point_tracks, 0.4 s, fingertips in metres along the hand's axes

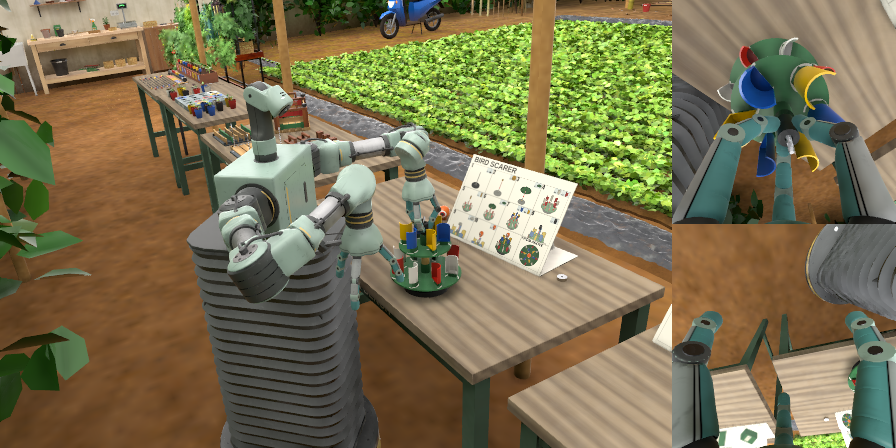R 65 134 1279, 10 90 42, 30 -43 86, 142, tips 0 -82 147, 71 41 147, -71 41 147. L 257 5 1688, 19 90 38, 96 -25 11, 17, tips 0 19 146, 12 -7 146, -14 -9 146. Base. Camera 942, -9 -90 -42
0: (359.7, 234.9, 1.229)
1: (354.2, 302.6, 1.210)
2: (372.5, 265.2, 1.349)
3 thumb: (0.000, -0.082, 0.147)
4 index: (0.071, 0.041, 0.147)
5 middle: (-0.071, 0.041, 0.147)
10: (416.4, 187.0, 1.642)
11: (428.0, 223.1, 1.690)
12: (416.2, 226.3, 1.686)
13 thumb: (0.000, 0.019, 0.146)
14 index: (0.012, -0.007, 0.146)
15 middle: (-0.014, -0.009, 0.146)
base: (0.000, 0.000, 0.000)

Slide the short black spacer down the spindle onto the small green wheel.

0: (359.7, 235.0, 1.229)
1: (354.2, 302.7, 1.210)
2: (372.5, 265.3, 1.348)
10: (416.6, 189.2, 1.646)
11: (425.8, 225.9, 1.693)
12: (418.7, 227.8, 1.690)
13 thumb: (0.000, 0.006, 0.140)
14 index: (0.002, 0.001, 0.140)
15 middle: (-0.002, 0.002, 0.138)
